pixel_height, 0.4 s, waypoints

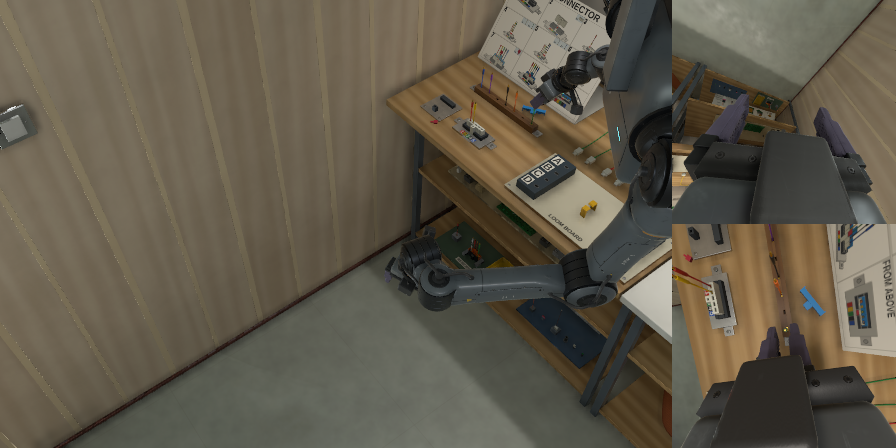R 503 1381 1589, -29 87 40, 82 0 58, 18. L 93 1360 946, -6 95 29, -84 -21 50, 94. Base. Camera 1496, -4 76 64, 100 6 0

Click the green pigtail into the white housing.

R536109084 L409286136 B500500500
